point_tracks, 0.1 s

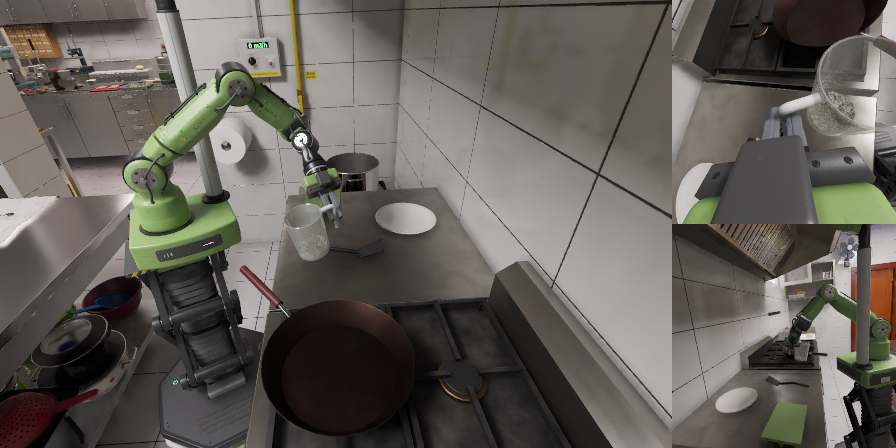R -2 -23 901, 38 91 -19, -91 33 -23, 11. Camera 672, -4 -84 -54
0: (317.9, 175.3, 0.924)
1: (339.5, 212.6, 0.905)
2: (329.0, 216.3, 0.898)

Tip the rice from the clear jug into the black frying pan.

0: (316.9, 173.6, 0.918)
1: (337.9, 211.3, 0.899)
2: (331.0, 214.0, 0.895)
